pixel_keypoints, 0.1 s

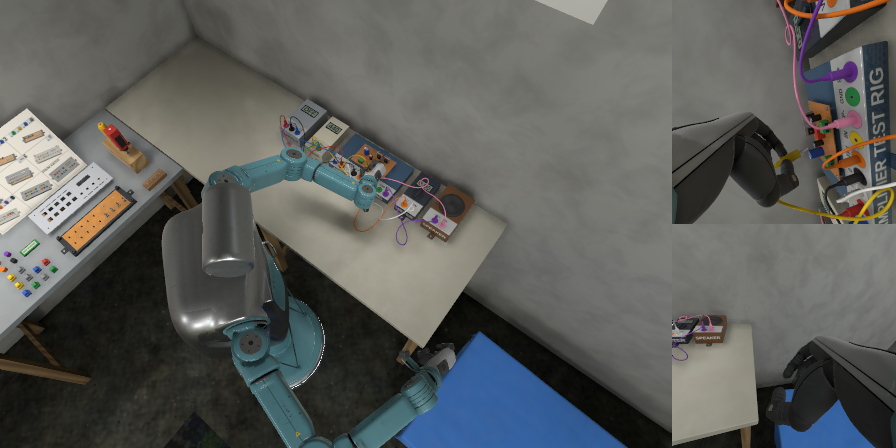R 273 355 1225, -11 -5 99, 96 -27 10, 9, tips 18 30 107, 18 64 108, 6 44 74. L 120 -227 1652, -38 -45 81, -85 51 -11, 0, tips 18 -36 106, 19 -56 108, 7 -45 62. Base. Camera 1527, -3 -44 -90

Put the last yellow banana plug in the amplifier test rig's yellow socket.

R609706500588687500599680500t499499500i500501500m500500499 L545434524529418523533414522t501485492i503515490m500500500 B500500500
